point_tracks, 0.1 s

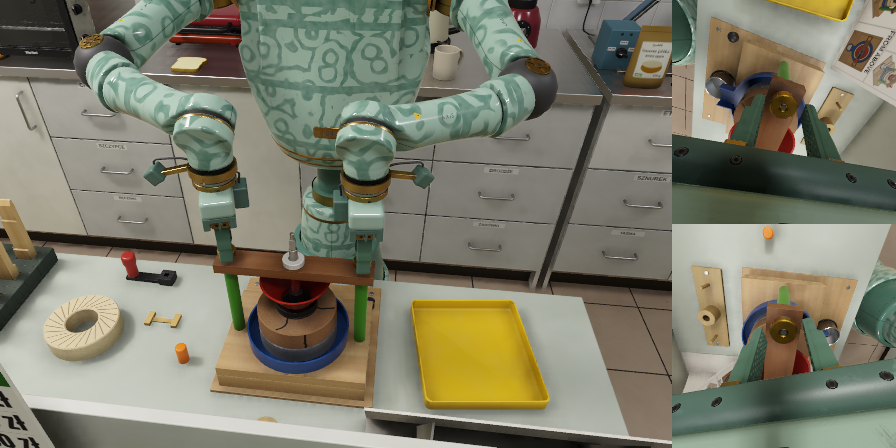R -176 33 825, 0 79 62, -21 -60 77, 41. L 41 48 802, 0 79 62, 0 62 -79, 41. Base. Camera 790, 0 -79 -62
0: (213.9, 180.5, 0.751)
1: (225.4, 256.1, 0.802)
2: (223.7, 231.8, 0.849)
10: (364.3, 190.2, 0.728)
11: (362.5, 267.7, 0.778)
12: (360.8, 241.5, 0.826)
base: (0.000, 0.000, 0.000)

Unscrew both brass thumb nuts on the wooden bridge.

0: (214.6, 184.9, 0.756)
1: (226.0, 259.8, 0.807)
2: (224.4, 235.5, 0.853)
10: (364.4, 195.3, 0.733)
11: (362.3, 272.0, 0.784)
12: (360.8, 245.6, 0.832)
